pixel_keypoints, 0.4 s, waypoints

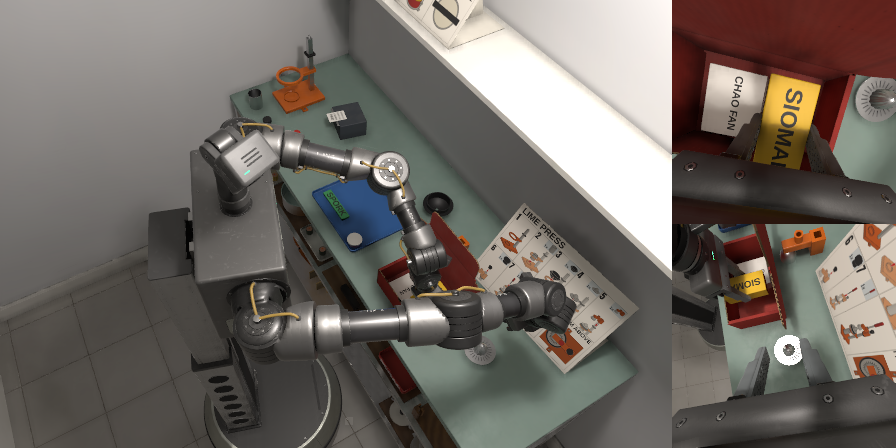R 444 232 1396, -23 16 96, 88 -39 28, 39. L 278 218 1586, 22 45 86, 49 71 -50, 53. Base. Camera 1531, 0 -58 -81

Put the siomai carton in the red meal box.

R694629500658637500676622500 L587606534597638533585613530 B500500500
